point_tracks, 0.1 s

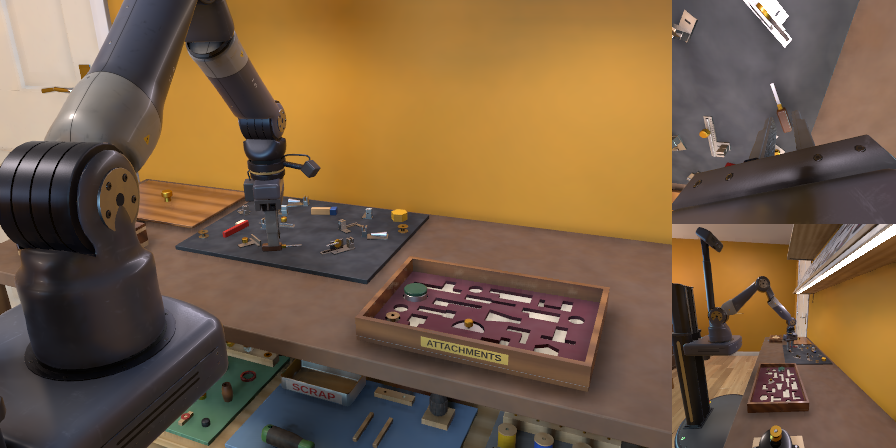R -118 23 1218, 5 92 38, 3 38 -93, 25. Base. Camera 515, -6 -92 -38
0: (267.1, 174.9, 1.173)
1: (273.8, 230.5, 1.239)
2: (272.3, 239.9, 1.198)
base: (0.000, 0.000, 0.000)

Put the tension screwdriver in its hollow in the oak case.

0: (267.0, 179.6, 1.176)
1: (273.8, 234.8, 1.243)
2: (272.3, 244.2, 1.201)
